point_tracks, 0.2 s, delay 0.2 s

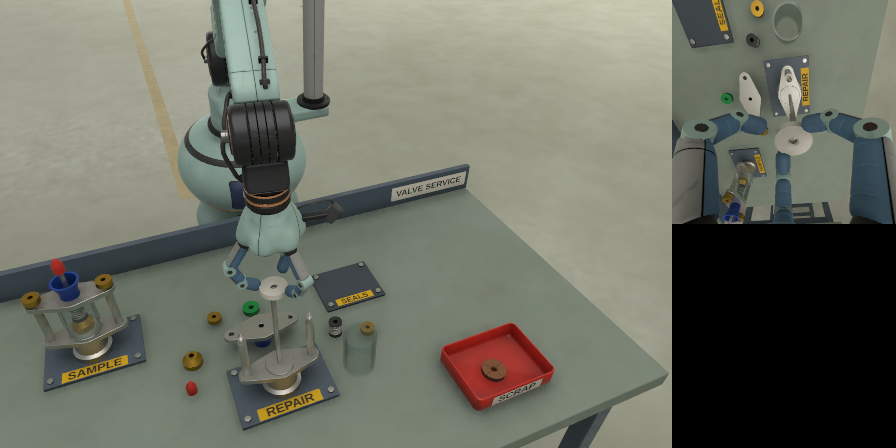R -89 90 763, 0 79 61, -25 59 -77, 44, tips 0 -29 134, 27 14 135, -27 14 135. Base. Camera 1566, 0 -79 -61
0: (269.1, 219.0, 0.689)
1: (282.5, 268.7, 0.787)
2: (268.0, 297.6, 0.738)
3: (0.000, -0.029, 0.134)
4: (0.027, 0.014, 0.135)
5: (-0.027, 0.014, 0.135)
base: (0.000, 0.000, 0.000)

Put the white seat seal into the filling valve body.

0: (268.4, 224.7, 0.692)
1: (280.0, 277.3, 0.783)
2: (268.9, 299.4, 0.746)
4: (0.023, 0.014, 0.134)
5: (-0.023, 0.013, 0.134)
